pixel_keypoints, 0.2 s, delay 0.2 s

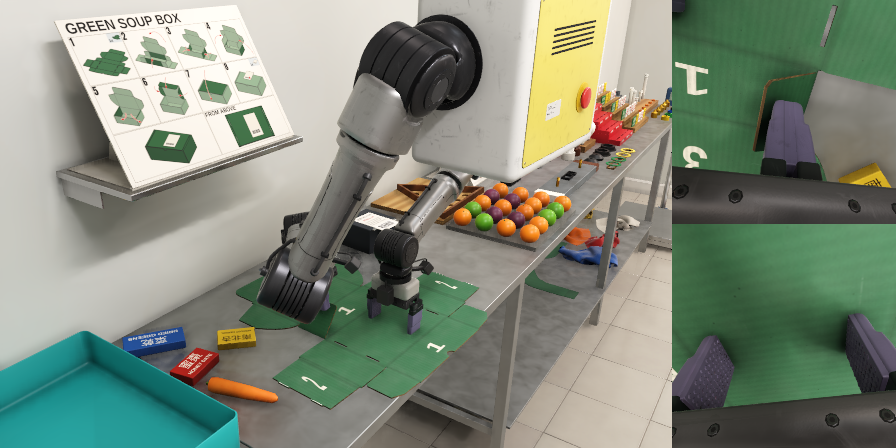R 130 211 1413, 1 92 40, 78 24 -58, 94. L -34 172 1374, 19 93 32, -59 37 -72, 0. Base. Camera 763, 0 -92 -39

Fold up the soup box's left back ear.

R557576501535633501577659501 L482572504486643519493632521 B500500500
